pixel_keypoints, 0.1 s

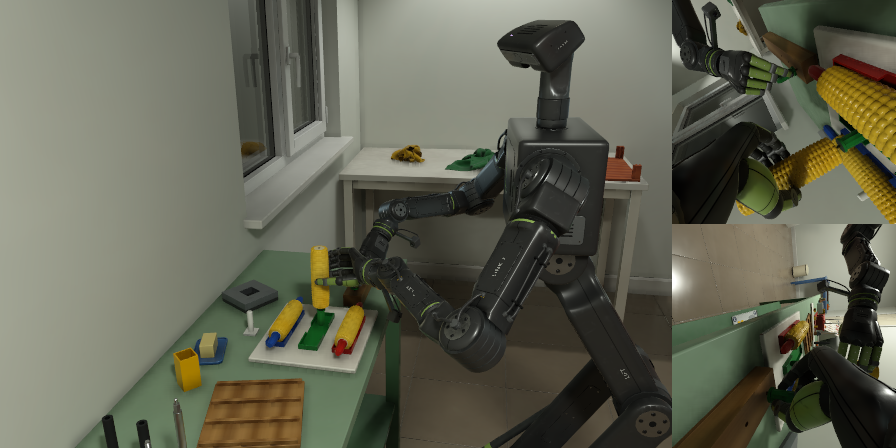R 55 154 1597, -63 74 21, 7 32 -94, 2, tips 15 35 124, 16 60 125, 6 44 70, -10 40 61, -21 39 55. L -29 127 1429, -95 17 28, -23 28 -93, 37, tips 15 -19 124, 20 -72 125, 4 -72 125, -12 -71 121, -28 -69 109. Base. Camera 743, -3 -94 -34

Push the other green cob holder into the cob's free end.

R548525495519572493519577498t503517494i504480492m500500497r500500497l500501498 L535567500485582505489572495t498471492i501515496m500508498r500502499l500502500 B500500500
